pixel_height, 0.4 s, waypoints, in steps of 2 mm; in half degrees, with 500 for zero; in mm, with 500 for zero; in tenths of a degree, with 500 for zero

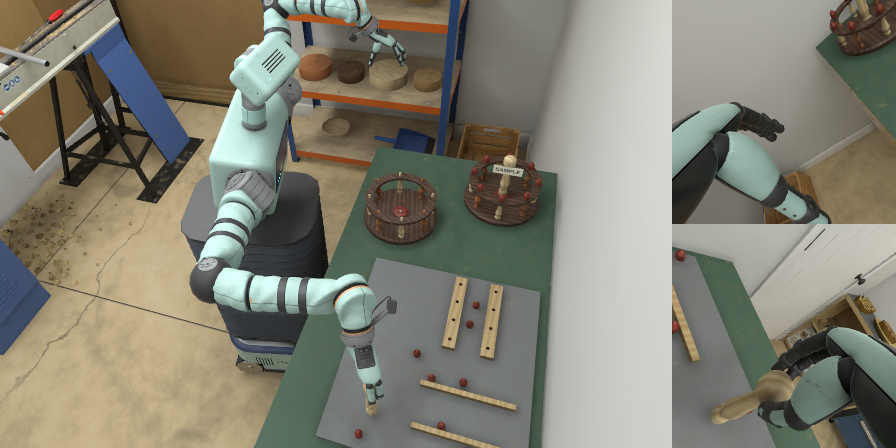R -4 969 417, 0 100 -1, 16 -1 -99, 27, tips 11 19 104, 20 59 105, 5 59 105. L 92 867 1437, 0 100 0, -99 0 10, 81, tips 13 10 103, 18 -89 104, 3 -90 105. Base. Camera 2014, -6 75 66, 100 8 0

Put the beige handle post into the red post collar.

R373358540500481500486t500513497i499492498m500493498 L385062574500500500500
